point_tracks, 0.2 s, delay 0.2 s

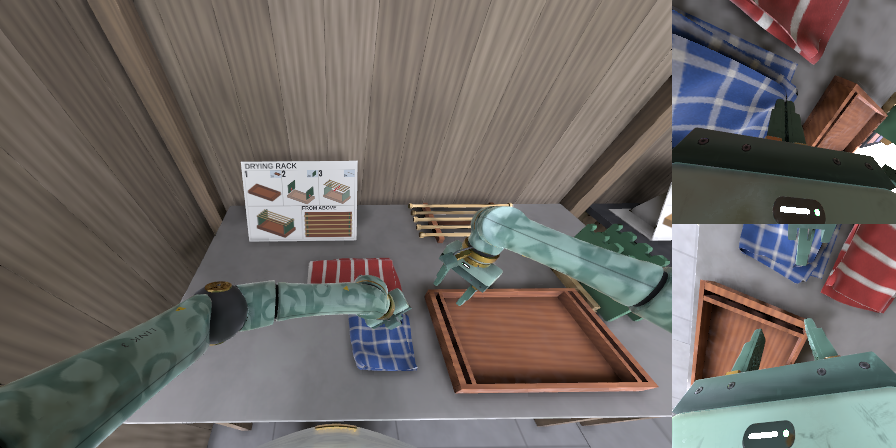R 286 167 566, -14 78 61, -58 -56 59, 56. L 172 261 635, 49 50 72, 82 -55 -18, 2. Base. Head 0 44. Camera 665, 0 -72 -69
0: (473.4, 256.2, 0.493)
1: (462.5, 300.8, 0.543)
2: (436.0, 278.5, 0.588)
10: (381.3, 305.5, 0.549)
11: (399.1, 313.6, 0.633)
12: (392.5, 317.2, 0.637)
base: (0.000, 0.000, 0.000)
head: (0.000, 0.767)

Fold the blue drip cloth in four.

0: (473.5, 256.2, 0.493)
1: (462.5, 300.8, 0.543)
2: (436.0, 278.5, 0.588)
10: (384.0, 305.9, 0.556)
11: (400.8, 314.0, 0.641)
12: (394.7, 317.3, 0.644)
